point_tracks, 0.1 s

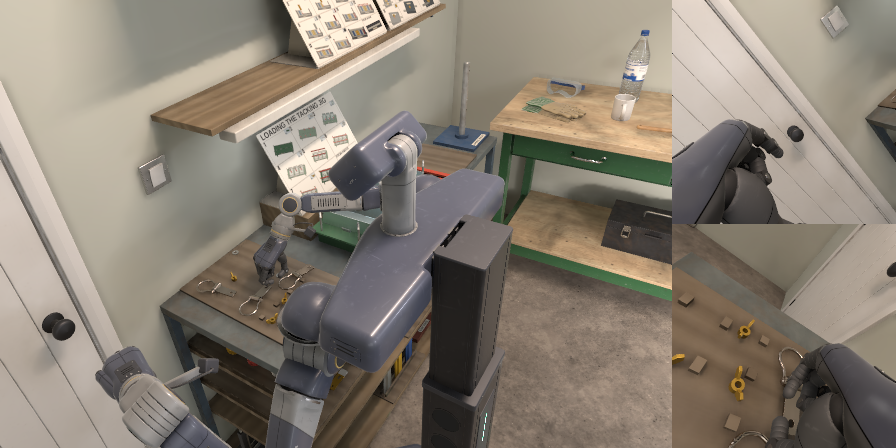R -179 171 1507, 7 82 56, -68 46 -58, 10, tips 17 27 106, 18 62 107, 6 43 74, -10 40 65, -21 39 59. L -357 282 918, -24 53 81, 60 74 -30, 51, tips 15 -2 124, 14 -92 125, 6 -44 74, -10 -40 66, -21 -39 59. Base. Camera 1038, -7 -82 -57
0: (268.3, 248.5, 1.439)
1: (278.1, 278.1, 1.516)
2: (270.4, 283.5, 1.498)
3: (0.017, 0.027, 0.106)
4: (0.018, 0.062, 0.107)
5: (0.006, 0.043, 0.074)
6: (-0.010, 0.040, 0.065)
7: (-0.021, 0.039, 0.059)
10: (131.2, 359.3, 0.820)
11: (146.3, 396.7, 0.907)
12: (127.1, 363.7, 0.928)
13: (0.015, -0.002, 0.124)
14: (0.014, -0.092, 0.125)
15: (0.006, -0.044, 0.074)
16: (-0.010, -0.040, 0.066)
17: (-0.021, -0.039, 0.059)
base: (0.000, 0.000, 0.000)

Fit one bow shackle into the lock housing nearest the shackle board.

0: (271.6, 246.6, 1.460)
1: (280.0, 276.6, 1.534)
2: (274.8, 280.3, 1.521)
3: (0.018, 0.037, 0.103)
4: (0.019, 0.055, 0.104)
5: (0.006, 0.043, 0.072)
6: (-0.010, 0.040, 0.063)
7: (-0.021, 0.039, 0.057)
10: (131.1, 359.3, 0.820)
11: (146.3, 396.6, 0.907)
12: (127.0, 363.7, 0.928)
13: (0.015, -0.001, 0.124)
